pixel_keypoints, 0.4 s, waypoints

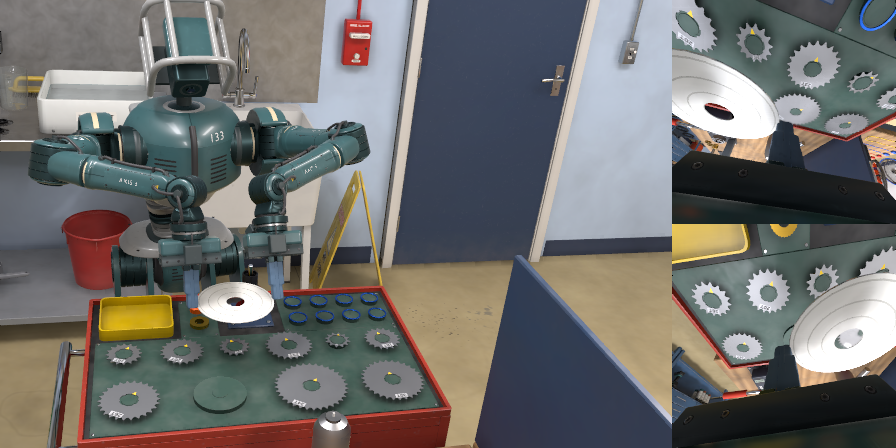R -274 147 1456, 3 99 11, 94 -6 33, 0. L -116 137 1508, 10 99 -9, 94 -6 33, 0. Base. Camera 1898, 9 -90 -43

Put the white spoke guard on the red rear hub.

R366481557363570557376568558 L439474555449558555440560555 B499500500
